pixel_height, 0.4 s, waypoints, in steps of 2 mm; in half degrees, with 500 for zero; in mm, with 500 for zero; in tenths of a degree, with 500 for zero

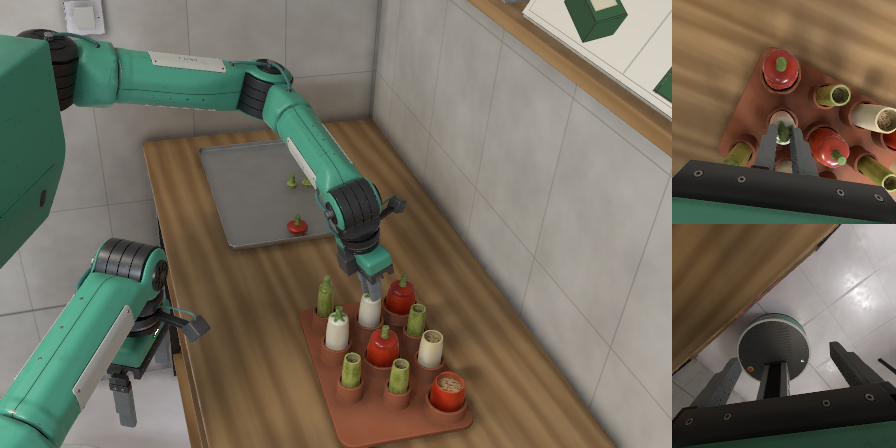R -229 814 752, 0 100 0, -19 0 -98, 110. L 106 886 1068, 22 97 13, 52 0 -86, 17. Base. Camera 1854, 3 57 82, 100 -5 0

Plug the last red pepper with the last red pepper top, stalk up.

R145384520 L370283490500500500505 B500500500
